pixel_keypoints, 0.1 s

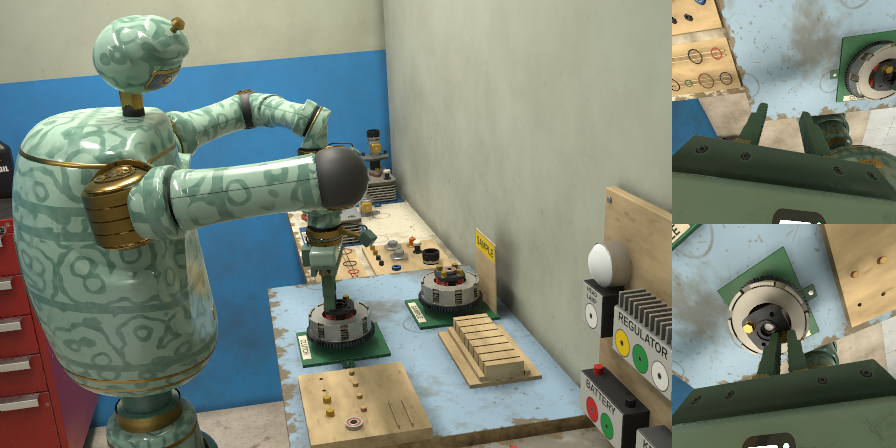R -11 148 1403, 7 95 31, -12 32 -94, 11. L -36 -17 1600, 7 95 31, -21 32 -93, 45. Base. Camera 1519, -7 -95 -31

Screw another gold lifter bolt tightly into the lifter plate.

R489526500494609498492617502 L478407500 B500500500
